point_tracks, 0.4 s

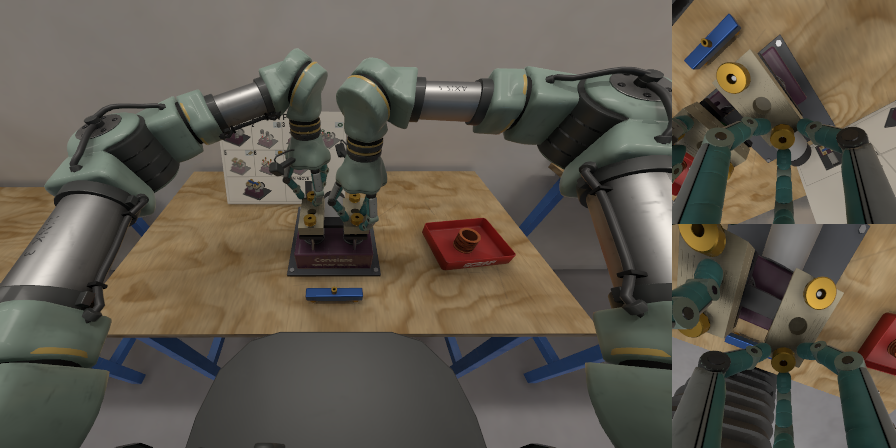R 47 -16 495, 0 70 71, 100 7 -6, 35, tips 0 -25 146, 22 13 146, -22 13 147. L -59 -72 552, 0 70 71, -100 -6 6, 35, tips 0 26 147, 22 -13 147, -22 -13 147. Base. Head 0 45. Camera 529, 0 -70 -71
0: (361.2, 167.9, 0.410)
1: (344.0, 215.0, 0.497)
2: (369.0, 216.6, 0.494)
3: (0.000, -0.025, 0.146)
4: (0.022, 0.013, 0.146)
5: (-0.022, 0.013, 0.147)
10: (306.4, 147.2, 0.467)
11: (299.6, 192.8, 0.554)
12: (322.0, 194.1, 0.550)
13: (0.000, 0.026, 0.147)
14: (0.022, -0.013, 0.147)
15: (-0.022, -0.013, 0.147)
base: (0.000, 0.000, 0.000)
head: (0.001, 0.787)

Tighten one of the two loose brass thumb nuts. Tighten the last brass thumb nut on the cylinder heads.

0: (361.2, 167.9, 0.410)
1: (345.8, 215.1, 0.497)
2: (367.1, 216.5, 0.494)
3: (0.000, -0.021, 0.146)
4: (0.018, 0.011, 0.146)
5: (-0.018, 0.011, 0.147)
10: (306.4, 147.5, 0.466)
11: (301.9, 193.0, 0.554)
12: (319.9, 194.0, 0.551)
13: (0.000, 0.020, 0.147)
14: (0.017, -0.010, 0.147)
15: (-0.017, -0.010, 0.147)
head: (0.003, 0.785)
